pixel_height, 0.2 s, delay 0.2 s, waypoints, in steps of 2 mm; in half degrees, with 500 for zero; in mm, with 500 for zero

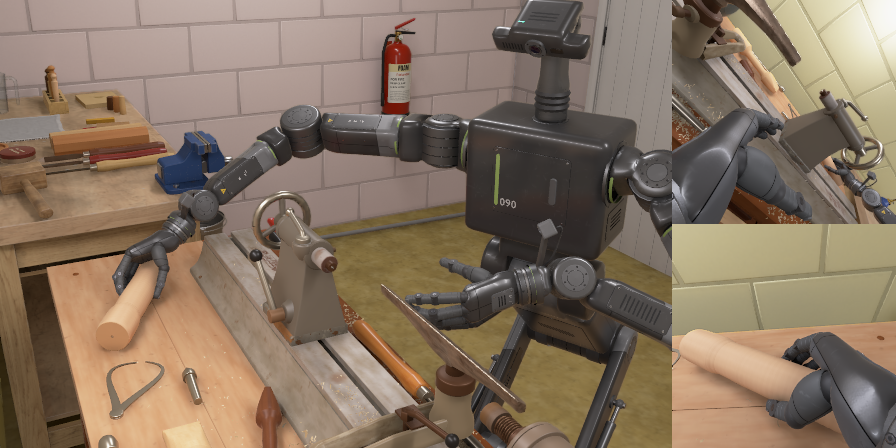R -388 682 1299, 3 75 -66, -99 -7 -12, 47, tips 16 19 124, 21 83 126, 4 78 126, -12 71 121, -28 75 109. L 155 540 1067, -82 6 58, 55 -22 81, 96, tips 15 12 123, 21 -106 124, 4 -106 126, -13 -107 122, -28 -104 102. Camera 1548, 0 38 93, 100 0 0

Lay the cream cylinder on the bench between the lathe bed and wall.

R141291433500500500505t500497500i500503500m500502500r500503500l500503500 L429281504500500500500t500500500i499500500m500500500r500501500
